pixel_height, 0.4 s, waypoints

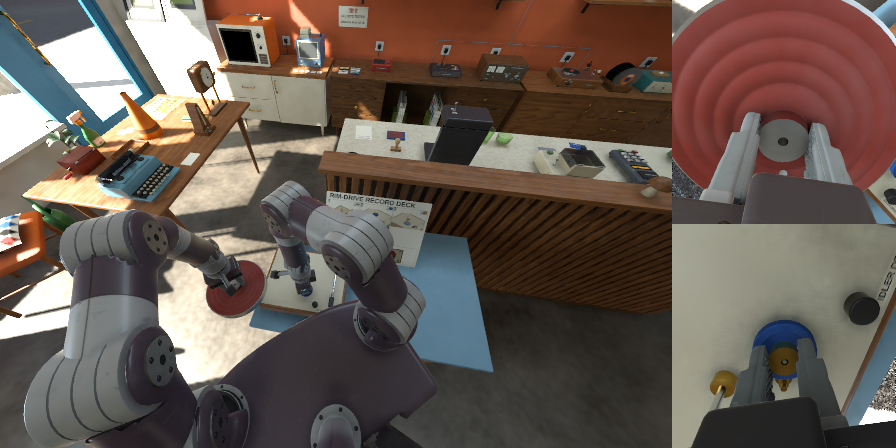R -115 837 302, 1 100 0, 22 -1 -98, 22. L -344 738 279, 0 100 0, 87 0 49, 38. Base. Camera 930, 0 81 58, 100 0 0

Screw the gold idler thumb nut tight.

R305287093500506500493 L233283194500500500490 B500500500
